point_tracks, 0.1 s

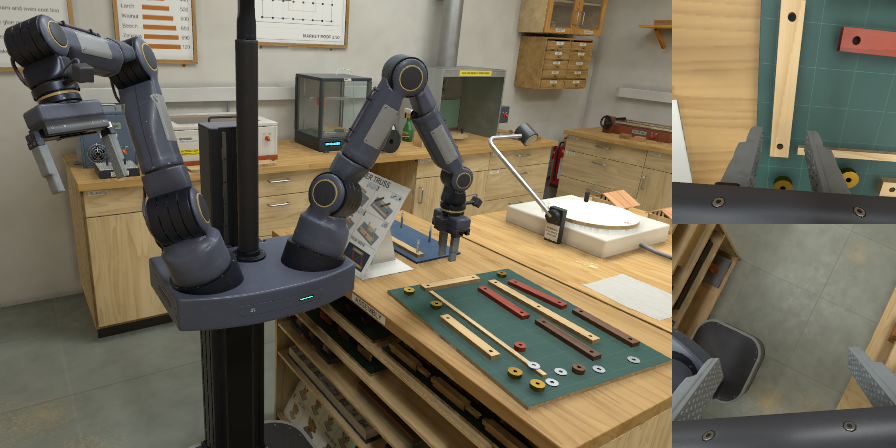R -398 -75 867, 32 94 12, -47 27 -84, 110. L 312 84 1506, -4 94 33, 42 32 -85, 36. Base. Camera 675, 4 -94 -33
0: (61.1, 105.2, 0.853)
1: (121.7, 169.5, 0.922)
2: (52.5, 185.4, 0.813)
10: (451.1, 212.5, 1.466)
11: (452.3, 256.8, 1.482)
12: (440.3, 249.4, 1.530)
base: (0.000, 0.000, 0.000)

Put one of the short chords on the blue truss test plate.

0: (61.1, 105.2, 0.853)
1: (121.7, 169.5, 0.922)
2: (52.4, 185.4, 0.813)
10: (451.0, 214.1, 1.468)
11: (452.2, 258.3, 1.484)
12: (440.2, 250.9, 1.532)
